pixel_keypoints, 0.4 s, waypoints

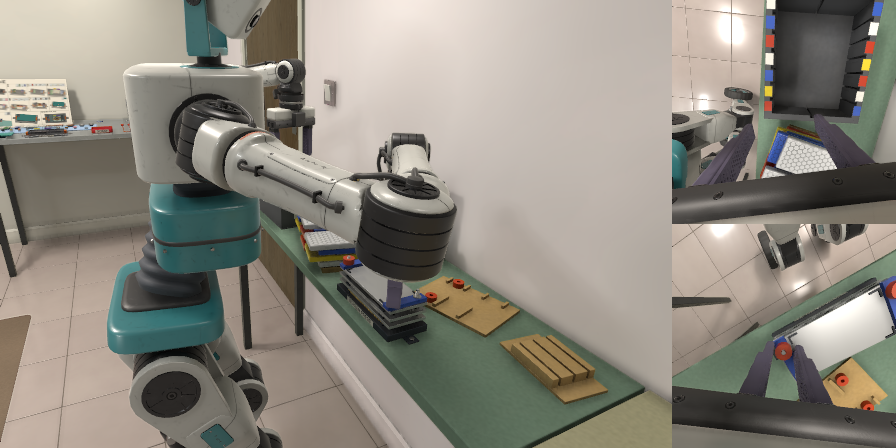R 105 128 800, -3 93 37, 20 -36 91, 31. L -125 -159 1260, -3 93 37, 77 -22 60, 91. Base. Camera 500, 2 -93 -37

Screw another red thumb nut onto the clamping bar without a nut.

R562513500568613508547596493 L455351501471411500439419500 B500500500
